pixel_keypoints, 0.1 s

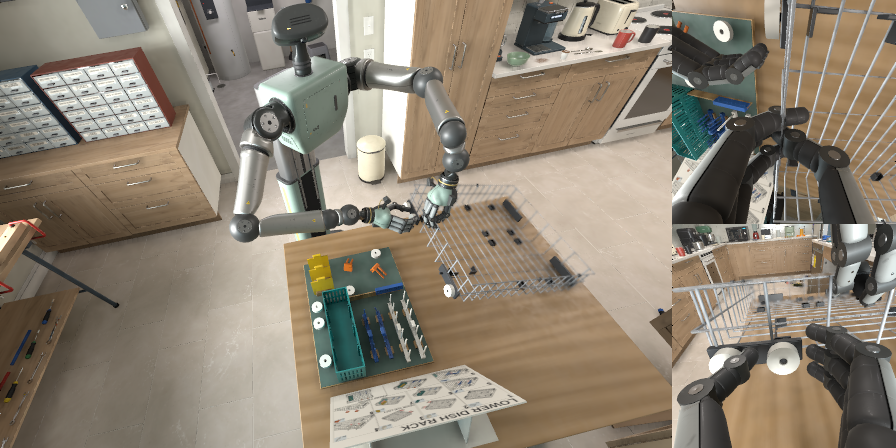R 275 -29 1127, 98 2 22, 14 73 -67, 49, tips 0 -36 144, 23 30 146, 0 31 146, -23 32 146. L 338 -3 1038, -10 82 56, 97 -4 24, 0, tips 0 -4 140, 23 13 136, 0 -12 148, -23 3 144. Base. Camera 1014, -10 -66 -75

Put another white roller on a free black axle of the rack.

R537486496564478496569497496t500502501i500501500m500501500r500500500 L606451498600496499591496497t500475479i500505497m500529486r500504498 B500500500
